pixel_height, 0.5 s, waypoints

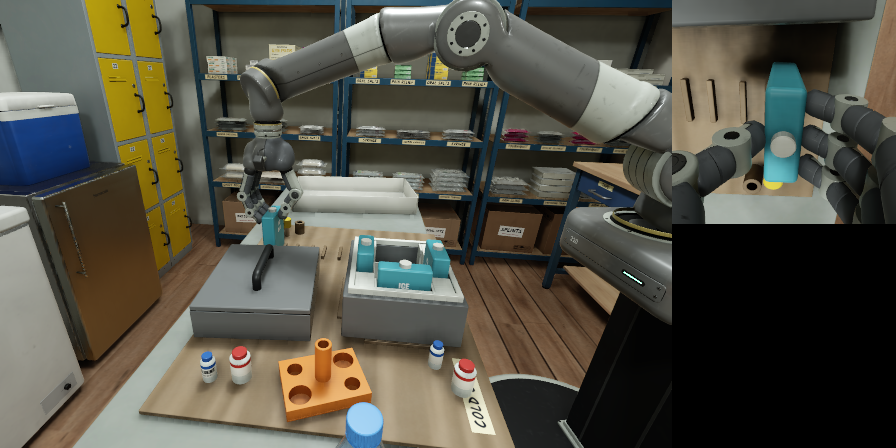R -146 295 764, 0 100 0, -99 0 11, 25, tips 0 -25 175, 30 23 178, 0 23 178, -30 22 178. Base. Camera 418, 1 39 92, 100 -2 0

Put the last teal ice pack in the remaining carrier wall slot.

R289179204500469500485t500518494i500491497m500491497r500490497 B500500499
